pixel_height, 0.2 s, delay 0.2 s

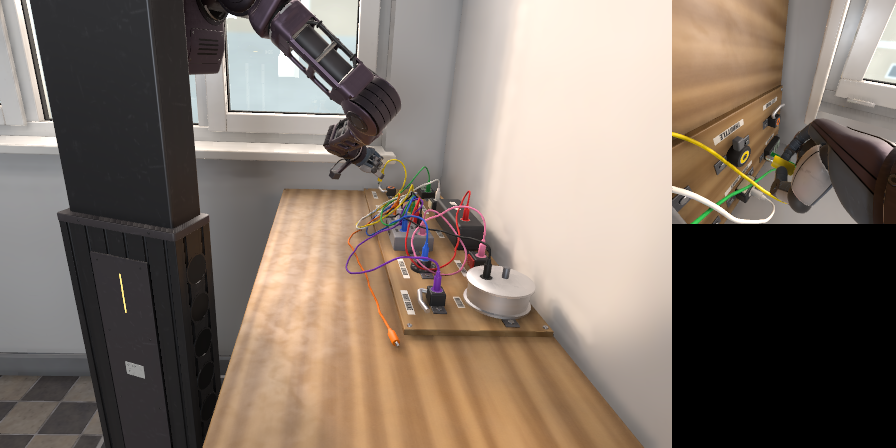R 142 310 1180, 82 57 2, -8 7 99, 1, tips 14 28 90, 16 47 92, 5 38 53, -8 35 48, -18 34 43. Base. Camera 420, 1 36 93, 100 -3 0

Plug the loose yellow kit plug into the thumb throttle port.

R398182090513521473499t505526482i506475477m500500501r500500500l500500500 B500500500
